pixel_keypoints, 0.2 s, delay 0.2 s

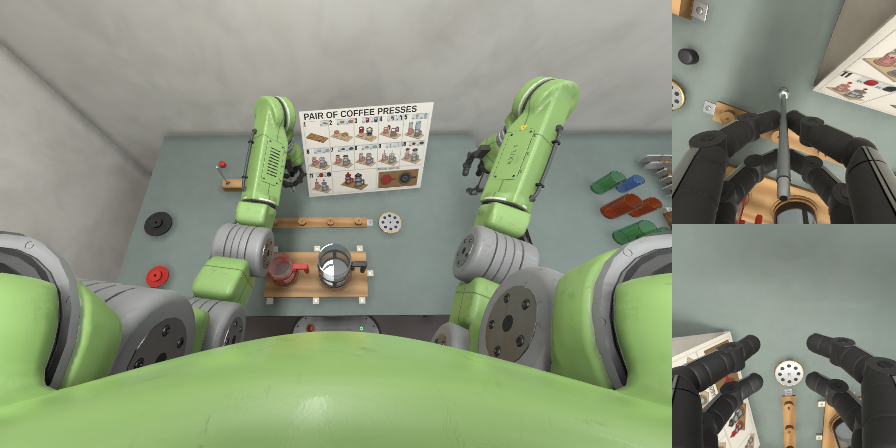R 374 -116 701, 0 40 92, 0 92 -40, 37, tips 18 -27 146, 18 27 146, -18 27 146, -18 -27 146. L -140 -141 817, -1 41 91, 93 -33 15, 1, tips 18 7 147, 18 -9 147, -18 -6 145, -18 6 145. Base. Head 0 66. Camera 856, 0 -40 -91

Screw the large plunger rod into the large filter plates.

R663390501635423498639446503i500500500m500500500r500500500 L483410489487446488483446492t500491496i500513494m500509496r500491496 B500500500 E500500
